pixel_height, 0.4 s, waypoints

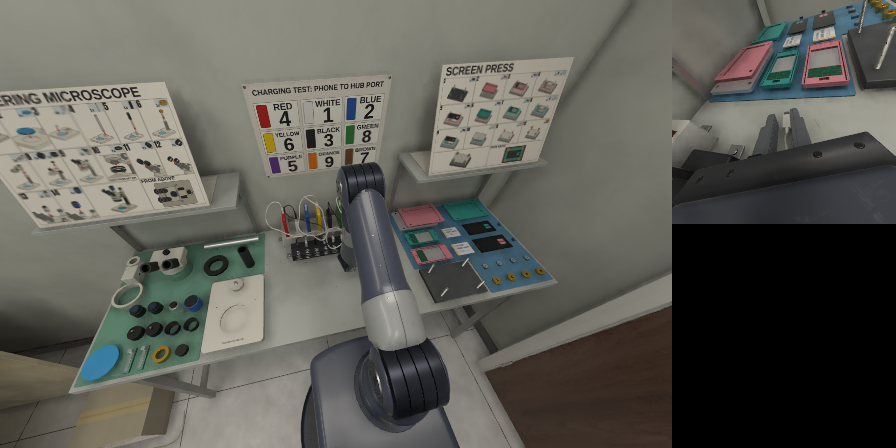R 223 740 525, 78 40 47, 52 0 -86, 20. Base. Head -12 48. Camera 762, 0 74 67, 100 0 0

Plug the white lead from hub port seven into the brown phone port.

R391250012500500500500 B500500500 E500500
